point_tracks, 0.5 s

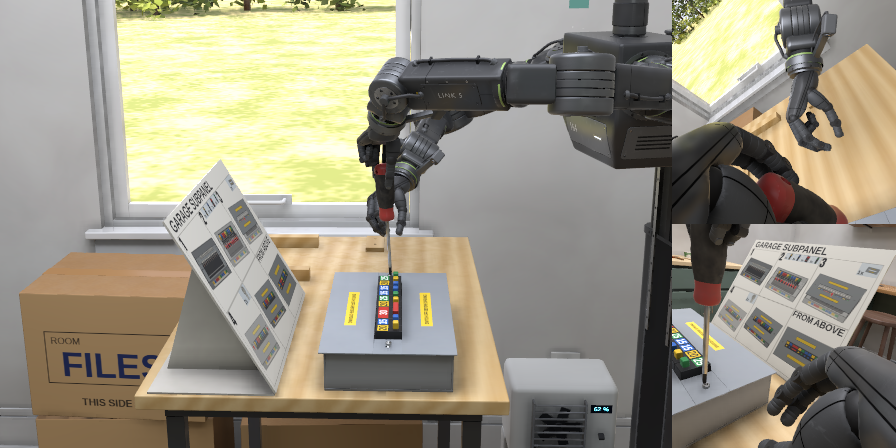R 106 10 1793, 12 93 -34, -90 -4 -44, 18, tips 13 24 104, 20 54 105, 5 55 105, -8 34 56, -18 33 50. L 86 -77 1629, 1 96 27, 23 26 -94, 26, tips 12 -20 104, 20 -58 105, 5 -58 105, -8 -36 47, -18 -35 43. Base. Camera 619, -1 -96 -27
0: (381.7, 171.0, 1.834)
1: (399.1, 228.7, 1.802)
2: (381.9, 227.9, 1.785)
3: (0.013, 0.024, 0.104)
4: (0.020, 0.054, 0.105)
5: (0.005, 0.055, 0.105)
6: (-0.008, 0.034, 0.056)
7: (-0.018, 0.033, 0.050)
10: (384.6, 110.2, 1.597)
11: (388.2, 181.7, 1.608)
12: (381.0, 176.2, 1.651)
13: (0.012, -0.020, 0.104)
14: (0.020, -0.058, 0.105)
15: (0.005, -0.058, 0.105)
16: (-0.008, -0.036, 0.047)
17: (-0.018, -0.035, 0.043)
base: (0.000, 0.000, 0.000)

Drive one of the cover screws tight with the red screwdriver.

0: (381.5, 171.0, 1.834)
1: (399.0, 228.7, 1.802)
2: (381.7, 228.0, 1.785)
10: (384.4, 112.1, 1.600)
11: (385.3, 182.6, 1.618)
12: (384.2, 178.6, 1.648)
13: (0.014, -0.040, 0.098)
14: (0.019, -0.050, 0.104)
15: (0.005, -0.047, 0.101)
16: (-0.009, -0.036, 0.047)
17: (-0.017, -0.034, 0.043)
